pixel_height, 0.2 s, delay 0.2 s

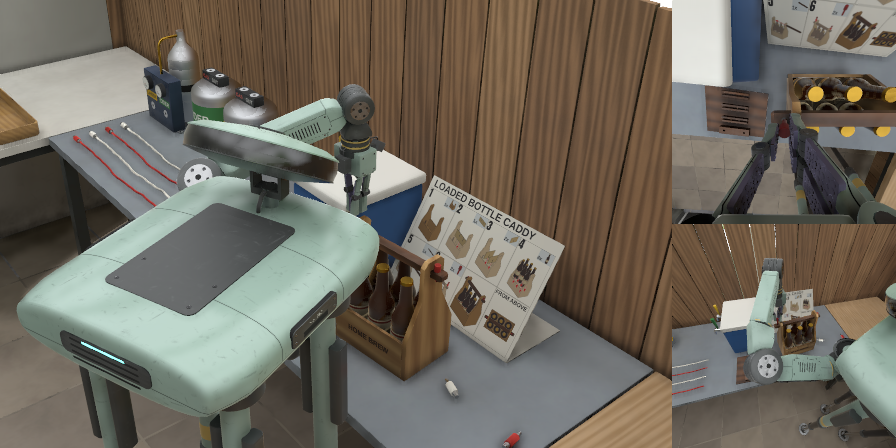R 44 936 1596, 1 100 0, 68 0 -73, 12. Base. Camera 1261, 0 53 85, 100 0 0

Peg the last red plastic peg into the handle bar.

R354208315500500500488 B500500500
